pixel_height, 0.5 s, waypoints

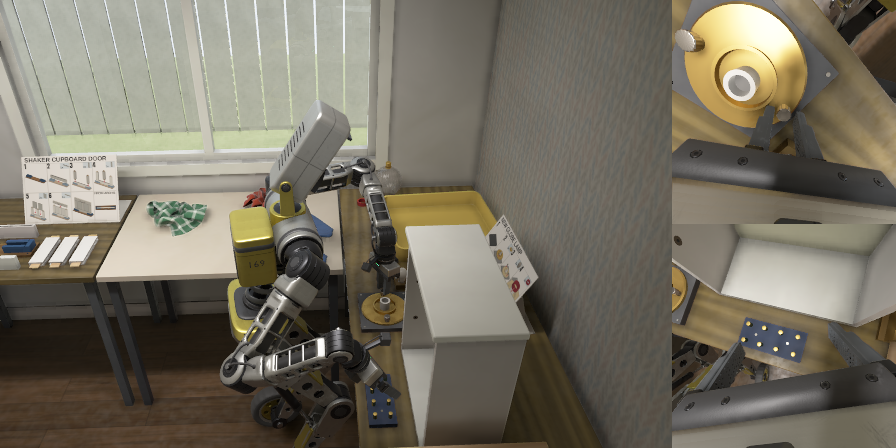R 102 1069 926, 50 82 28, 48 0 -87, 110. L 143 1175 1396, 0 100 1, -50 0 87, 26. Base. Camera 1231, -1 55 84, 100 1 0

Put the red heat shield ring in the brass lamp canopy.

R381376162 L381278071505463495500 B500500500
